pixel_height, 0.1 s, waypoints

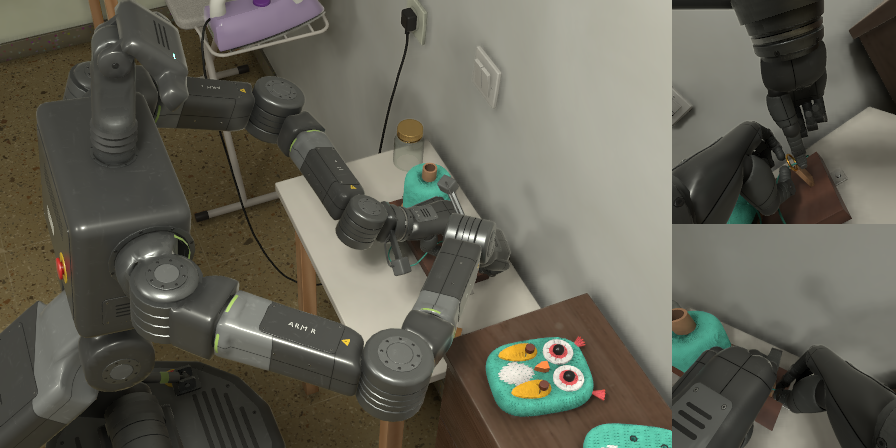R 226 1344 1112, -34 89 29, 88 19 44, 0, tips 16 41 125, 17 53 126, 6 44 71, -10 40 63, -21 39 56. L 218 1348 1143, 44 88 17, -82 47 -32, 1, tips 18 -35 106, 18 -59 107, 6 -44 69, -10 -42 61, -22 -40 56. Base. Camera 1414, 0 75 66, 100 0 0

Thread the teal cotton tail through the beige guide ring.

R463256071499500500500t500514495i502486494m500500498r500500499l500500498 L457245066500500500506t500504501i500497500m500500501r500502505l501500503 B500500500
